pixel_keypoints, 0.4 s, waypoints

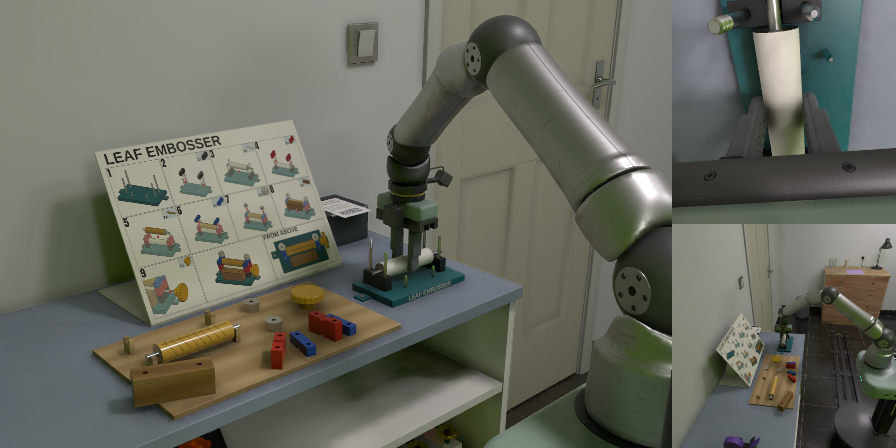R 127 68 1470, 0 95 32, 66 24 -72, 29. Base. Camera 576, 0 -95 -32

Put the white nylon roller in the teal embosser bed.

R570460500550543510586564489
